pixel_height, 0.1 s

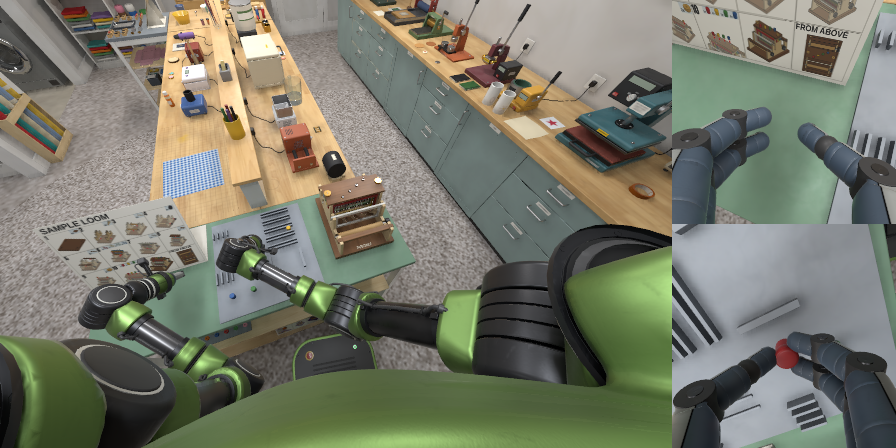R -274 789 313, 1 100 -1, -1 -1 -100, 8, tips 0 -13 144, 12 11 146, -12 12 146. L -556 724 226, -44 82 37, 82 19 54, 22, tips 0 20 146, 12 -18 146, -12 -19 146. Base. Camera 899, 0 85 52, 100 0 0

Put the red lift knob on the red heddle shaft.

R278244145500519498492t500519491i500485493m500484493 L165279175500500500501t500500500i500499501m500500500 B500500500
